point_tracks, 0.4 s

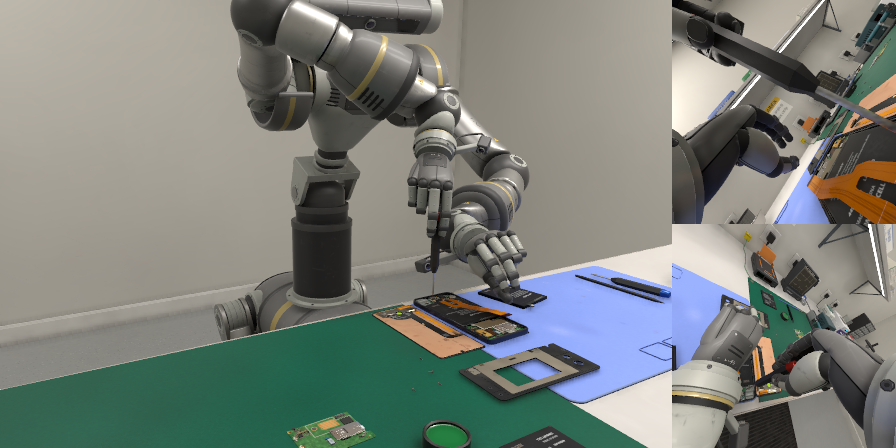R 146 8 765, -7 99 13, -16 11 -98, 2, tips 13 32 104, 20 47 106, 5 46 105, -8 36 47, -19 35 43. L 226 87 695, 30 73 -62, 15 60 78, 19, tips 13 -24 104, 20 -55 105, 6 -55 105, -8 -34 56, -18 -32 50. Camera 298, 0 -97 -23
0: (443.5, 145.8, 0.750)
1: (435.2, 227.8, 0.776)
2: (435.6, 229.7, 0.755)
3: (0.013, 0.032, 0.104)
4: (0.020, 0.047, 0.106)
5: (0.005, 0.046, 0.105)
6: (-0.008, 0.036, 0.047)
7: (-0.019, 0.035, 0.043)
10: (464.6, 222.6, 0.769)
11: (504.5, 295.6, 0.710)
12: (507.7, 280.8, 0.680)
13: (0.013, -0.024, 0.104)
14: (0.020, -0.055, 0.105)
15: (0.006, -0.055, 0.105)
16: (-0.008, -0.034, 0.056)
17: (-0.018, -0.032, 0.050)

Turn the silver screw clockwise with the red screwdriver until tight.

0: (438.3, 146.1, 0.756)
1: (431.0, 228.4, 0.775)
2: (438.6, 229.7, 0.757)
3: (0.014, 0.042, 0.100)
4: (0.019, 0.039, 0.103)
5: (0.005, 0.041, 0.102)
6: (-0.008, 0.037, 0.047)
7: (-0.018, 0.035, 0.043)
10: (464.3, 223.0, 0.769)
11: (504.1, 296.1, 0.710)
12: (507.4, 281.2, 0.680)
13: (0.013, -0.023, 0.104)
14: (0.021, -0.055, 0.105)
16: (-0.008, -0.034, 0.055)
